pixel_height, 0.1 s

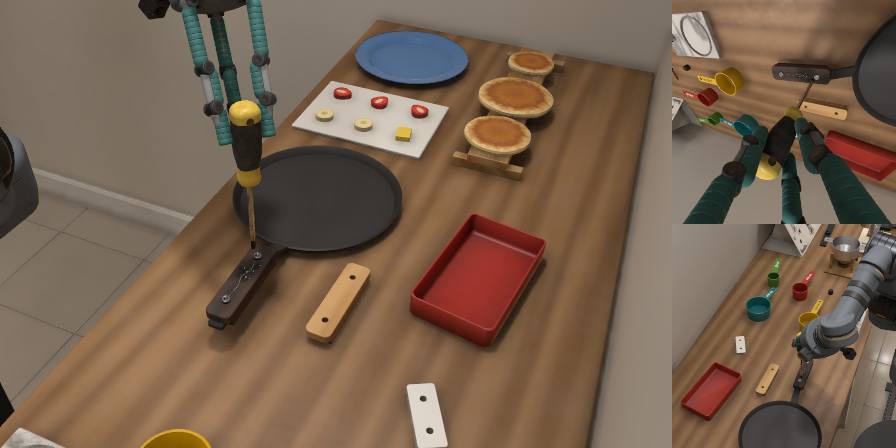R -97 417 644, 19 81 -55, -25 58 77, 38. Camera 647, 1 65 76, 100 -1 0

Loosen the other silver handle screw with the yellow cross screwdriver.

R238131237499524499492
